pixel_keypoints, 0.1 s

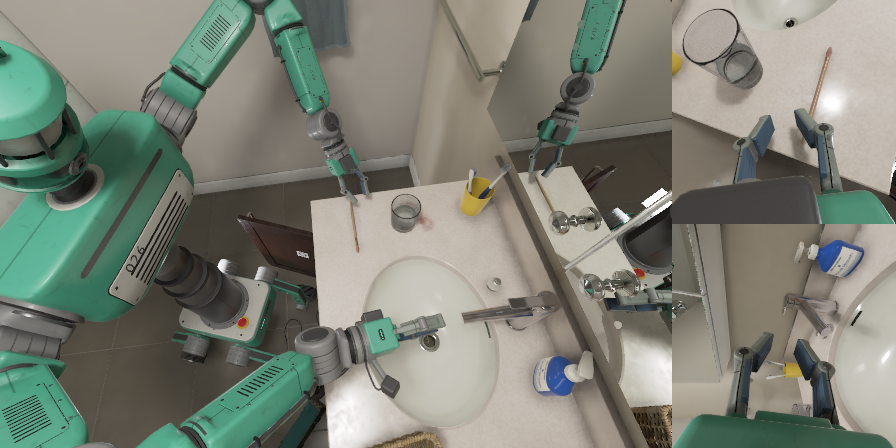R 179 184 596, 97 -19 18, -6 50 86, 29. L 66 -83 924, 46 80 38, -82 54 -16, 29. Base. Camera 828, -9 -49 -87

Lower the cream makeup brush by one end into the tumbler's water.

R534672500600643500592652500 L504394508511457510526447507 B500500500
